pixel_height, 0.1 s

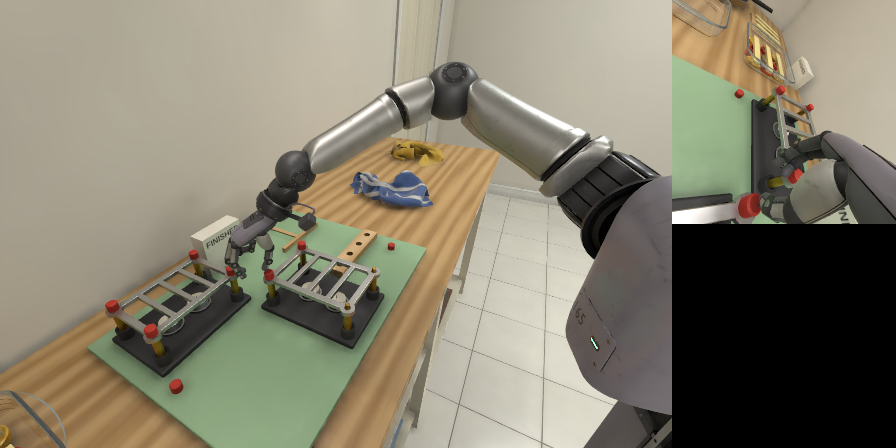R -163 380 478, -1 100 0, -95 -1 -30, 28, tips 12 20 103, 20 61 106, 5 61 105, -8 34 55. Base. Camera 497, -1 51 86, 100 2 0

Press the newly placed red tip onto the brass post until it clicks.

R255274101500500499503t501498501i500500500m500500500r500500500 B500500500
